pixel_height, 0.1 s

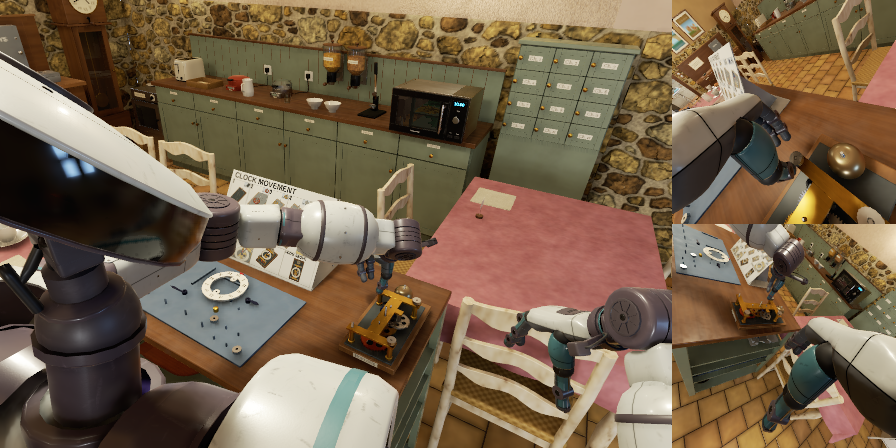R 385 587 510, 0 100 0, -21 0 98, 119, tips 21 -14 152, 30 130 154, 6 130 155. L 133 733 938, -2 100 3, 51 4 -86, 40, tips 20 -25 153, 33 -86 155, 8 -86 155. Base. Camera 837, 2 50 86, 100 -3 0

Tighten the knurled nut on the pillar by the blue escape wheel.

R535366251500500500500t500500500i500500500 L370275105500500500493t501492500i500500501m500499500 B500500500
